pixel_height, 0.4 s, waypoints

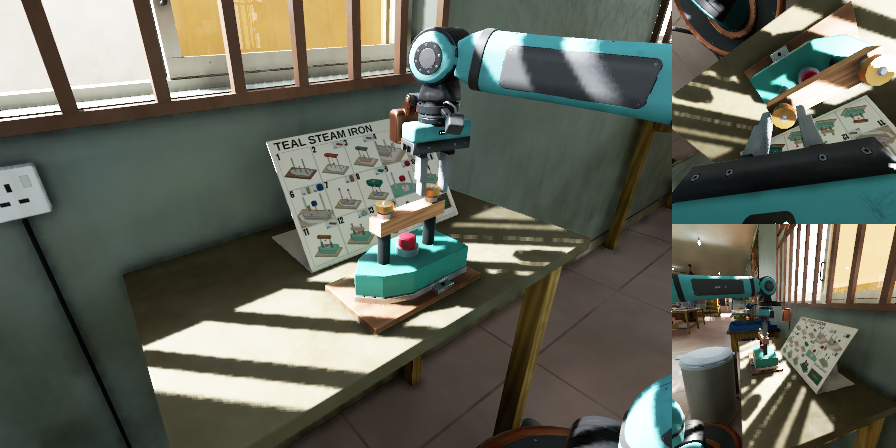R 168 255 654, 0 100 0, -95 0 -30, 34. Camera 448, -2 44 90, 100 5 0

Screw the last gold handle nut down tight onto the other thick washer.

R431186193500501500508
